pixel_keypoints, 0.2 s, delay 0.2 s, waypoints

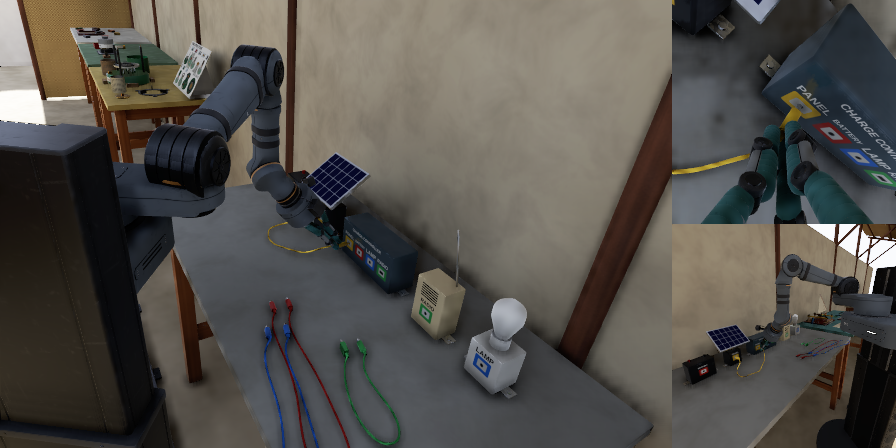R -3 51 1221, 54 58 62, 74 -67 -1, 7. Base. Camera 690, 7 -87 -48

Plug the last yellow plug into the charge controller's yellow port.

R478487505500527506506520506 B500500500
